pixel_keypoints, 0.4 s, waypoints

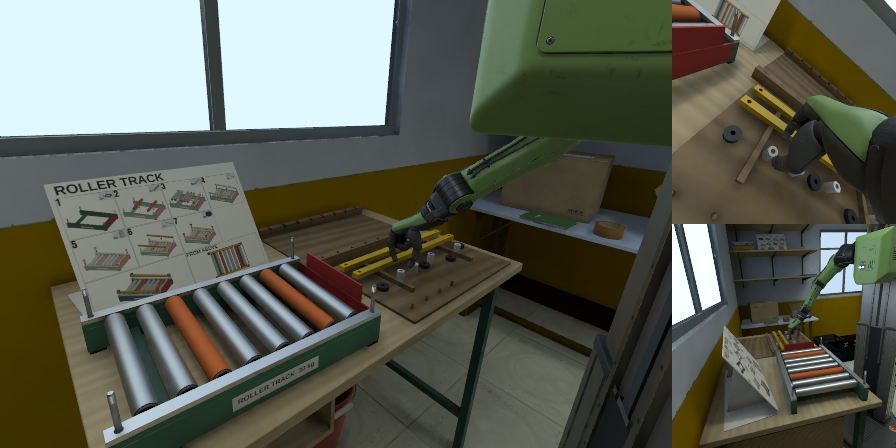R 169 91 886, -4 94 34, -70 -27 66, 18, tips 15 24 124, 15 70 126, 6 43 75, -10 40 66. Base. Camera 445, 4 -94 -34

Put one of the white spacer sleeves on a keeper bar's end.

R569504511570575506558564516t500499500i500500500m500500500r500500500 B500500500
